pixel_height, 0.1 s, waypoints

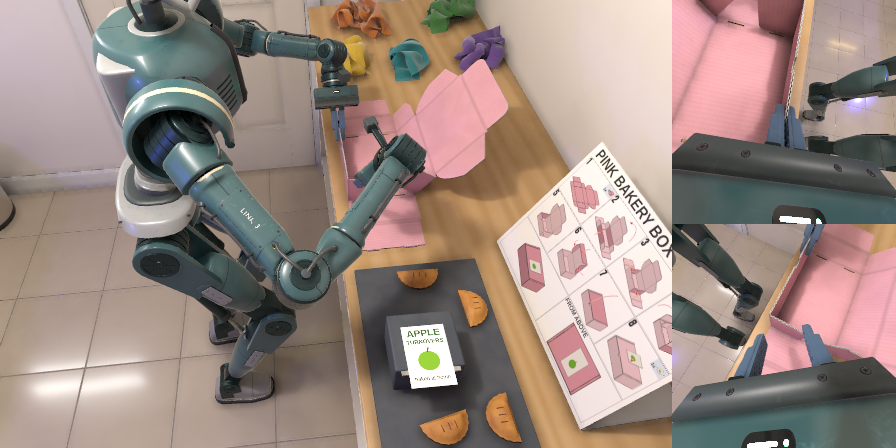R 49 798 860, -28 76 58, 73 -22 64, 50. L -14 861 1074, 8 72 -69, -99 1 -10, 3. Base. Camera 917, -2 74 67, 100 3 0

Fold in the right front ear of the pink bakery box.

R376170129479463476500 L339138047501501501497 B501500500
